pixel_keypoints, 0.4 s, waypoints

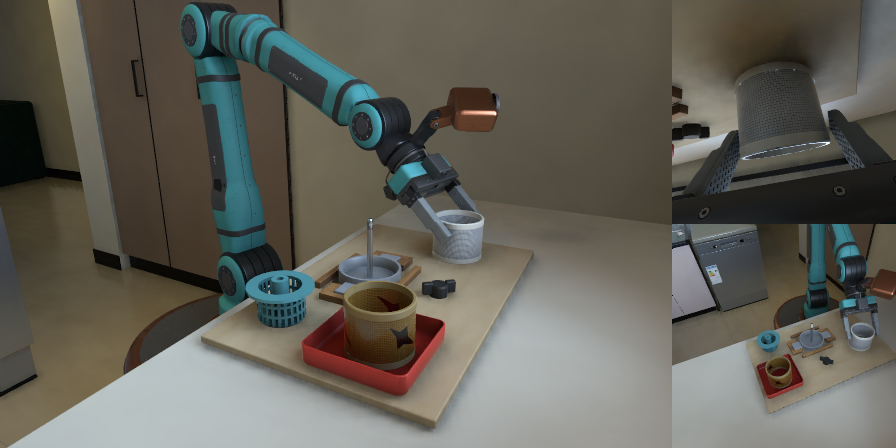R 195 3 780, 54 78 -31, 72 -24 65, 86. Camera 321, -2 -95 -32

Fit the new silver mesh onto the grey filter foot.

R577418499602516499639492499
